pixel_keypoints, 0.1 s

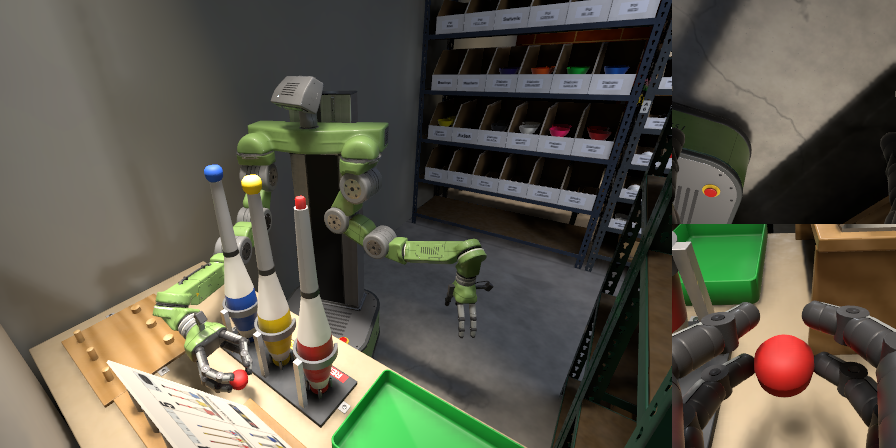R -215 324 729, 76 49 -42, -63 38 -68, 24, tips 18 -21 146, 18 19 146, -18 26 147, -18 -26 147. L 414 313 1127, 4 89 45, 0 45 -89, 126, tips 18 74 147, 18 -74 147, -18 -74 147, -18 74 147. Base. Camera 1341, -5 -89 -45

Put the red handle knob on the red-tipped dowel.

R362643471406683473385707466t500498500i500504501m500497500r500506500 L626595500 B500500500
